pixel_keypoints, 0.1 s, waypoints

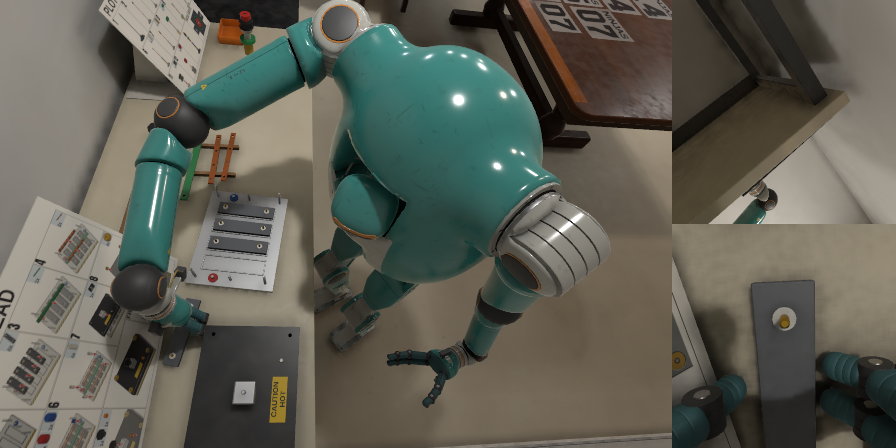R -328 214 722, -11 50 86, 99 17 3, 42, tips 0 -30 145, 12 29 146, -12 28 146. L 189 403 879, -90 20 -40, 44 36 -82, 126, tips 0 75 145, 12 -74 147, -12 -74 147. Base. Camera 1544, 12 -49 -86

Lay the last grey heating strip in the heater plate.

R328625503335645503359651503t500505500i500494500m500494500 L607706499590762499555700500 B500500500
